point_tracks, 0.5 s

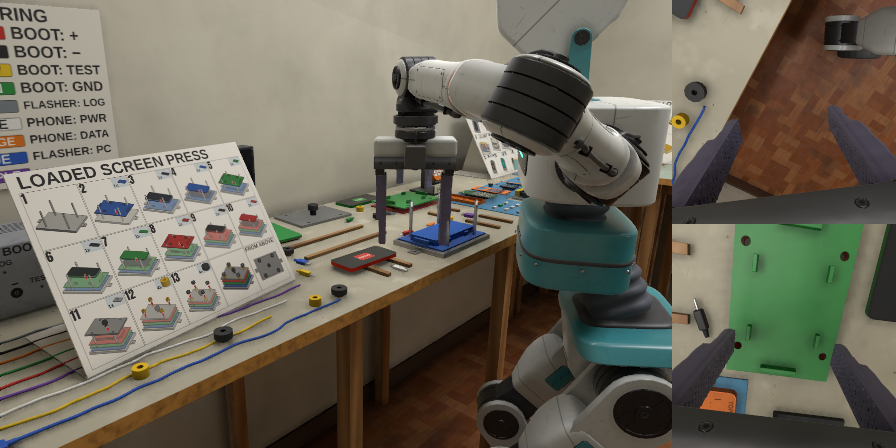R 244 -132 1576, 1 96 28, -70 -20 69, 99. L 129 21 849, 1 96 29, 99 2 -11, 89. Base. Camera 390, -1 -96 -28
0: (414.0, 142.7, 1.542)
1: (428.2, 183.7, 1.535)
2: (397.8, 178.5, 1.617)
10: (413.1, 164.9, 0.814)
11: (443.7, 235.9, 0.843)
12: (378.8, 234.4, 0.855)
base: (0.000, 0.000, 0.000)

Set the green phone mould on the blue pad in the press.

0: (414.3, 153.1, 1.551)
1: (428.4, 194.0, 1.544)
2: (398.2, 188.2, 1.626)
10: (413.1, 165.0, 0.814)
11: (443.6, 235.9, 0.843)
12: (378.8, 234.5, 0.855)
